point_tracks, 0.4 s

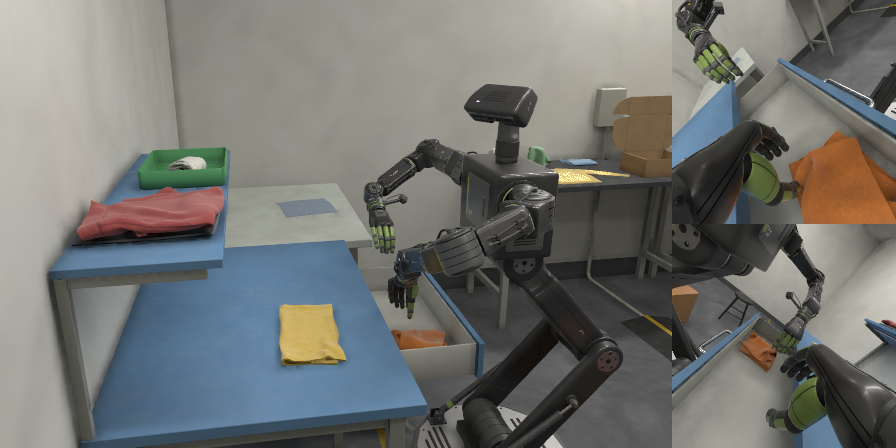R 171 84 1939, 7 100 -3, 12 -4 -99, 56, tips 15 11 124, 21 83 125, 4 83 125, -13 83 121, -28 86 109. L 209 246 1704, 1 95 32, 6 32 -95, 45, tips 15 -17 125, 21 -77 126, 4 -77 126, -12 -77 122, -28 -79 110. Base. Camera 1574, -1 -95 -31
0: (384.2, 212.2, 1.943)
1: (384.5, 248.3, 1.977)
2: (389.3, 248.4, 1.901)
3: (0.015, 0.011, 0.124)
4: (0.021, 0.083, 0.125)
5: (0.004, 0.083, 0.125)
6: (-0.013, 0.083, 0.121)
7: (-0.028, 0.086, 0.109)
10: (408.0, 269.7, 1.666)
11: (409.0, 313.0, 1.673)
12: (405.0, 302.9, 1.735)
13: (0.015, -0.017, 0.125)
14: (0.021, -0.077, 0.126)
15: (0.004, -0.077, 0.126)
16: (-0.012, -0.077, 0.122)
17: (-0.028, -0.079, 0.110)
base: (0.000, 0.000, 0.000)

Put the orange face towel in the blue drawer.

0: (384.1, 212.1, 1.943)
1: (384.4, 248.3, 1.977)
2: (389.3, 248.3, 1.901)
5: (0.004, 0.082, 0.125)
7: (-0.028, 0.085, 0.109)
10: (405.6, 272.8, 1.674)
11: (405.6, 315.6, 1.683)
12: (401.7, 306.1, 1.741)
13: (0.015, -0.020, 0.125)
14: (0.021, -0.073, 0.126)
15: (0.004, -0.073, 0.126)
16: (-0.012, -0.074, 0.122)
17: (-0.028, -0.077, 0.110)
